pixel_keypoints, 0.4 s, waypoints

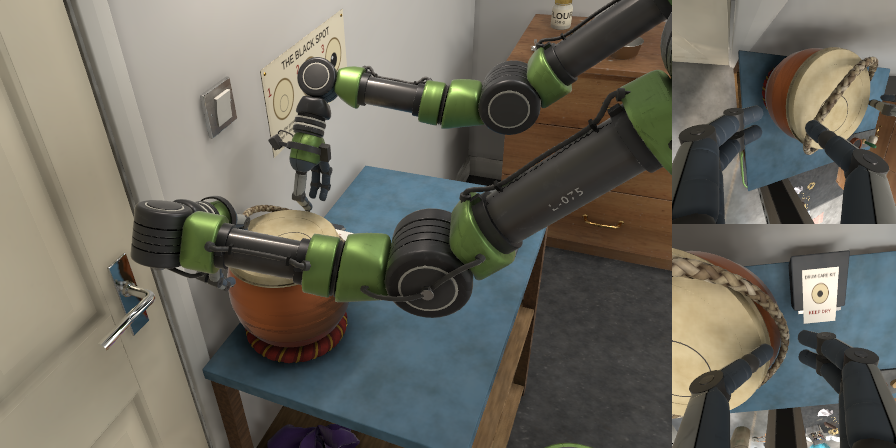R -47 -50 1275, 6 78 62, 42 -58 69, 26, tips 0 -20 144, 12 23 147, -12 23 147. L -169 61 1046, 12 48 87, 41 -82 40, 45, tips 0 32 145, 12 -30 146, -12 -31 146. Base. Camera 1684, -8 -81 -58

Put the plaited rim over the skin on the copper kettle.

R471387499465481488484449508t500468503i500508500m500508500 L377502503406531502389577504t500500500i500500500m500501500 B500500500
